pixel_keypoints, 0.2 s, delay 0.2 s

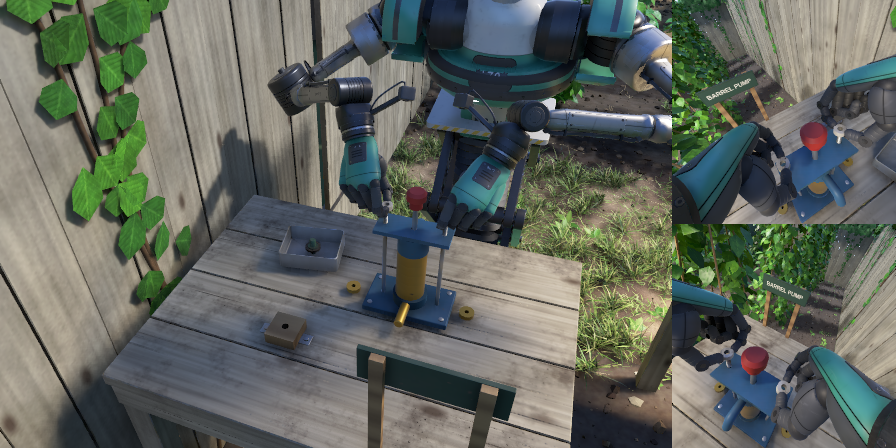R 92 -25 1012, 39 77 51, -22 62 -76, 6, tips 18 31 107, 18 61 108, 6 45 64, -10 43 57, -22 41 52. L 190 -4 980, -29 62 73, 49 -56 67, 7, tips 18 -31 106, 18 -61 107, 6 -44 66, -10 -42 59, -21 -40 54. Base. Camera 833, -3 -78 -62

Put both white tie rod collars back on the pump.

R525397502550474500547484504t500502499i501496498m500500501r500500501l501500501 L640427502609492500604501503t500499500i501503499m500500500r500500499l500500500 B500500500
